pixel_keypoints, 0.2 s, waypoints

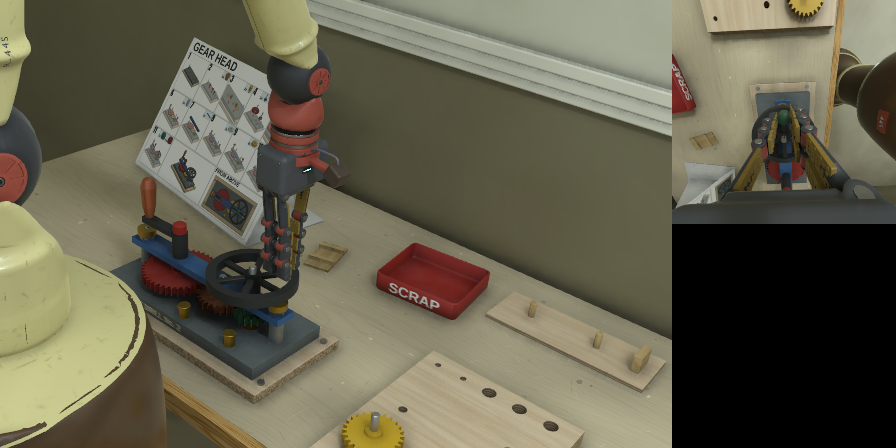R -72 50 1205, -9 87 49, -64 32 -70, 20. Base. Camera 823, 8 -87 -48

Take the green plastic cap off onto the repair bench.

R488526495488628492474642496 B500500500
